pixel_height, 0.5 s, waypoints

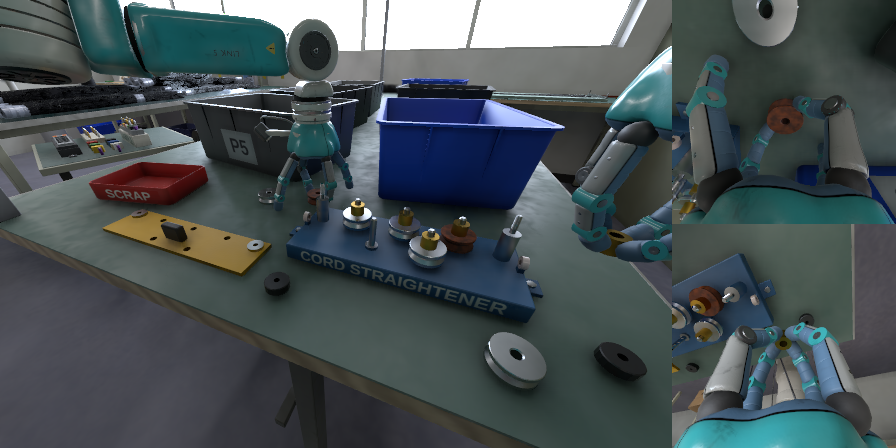R 216 111 156, -1 100 0, 5 0 -100, 10, tips 0 -12 122, 11 0 122, 0 12 122, -13 0 123. L -36 198 414, 1 100 0, -57 1 82, 33, tips 0 22 122, 75 0 122, 0 -24 122, -75 0 122. Base. Head 22 32. Camera 213, 0 54 84, 100 0 0

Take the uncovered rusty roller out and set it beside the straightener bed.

R616235102500500500490t500521486i472499479m498472480r530499478 L316194013500500500504t500503500m500498500r499500500 B500500500
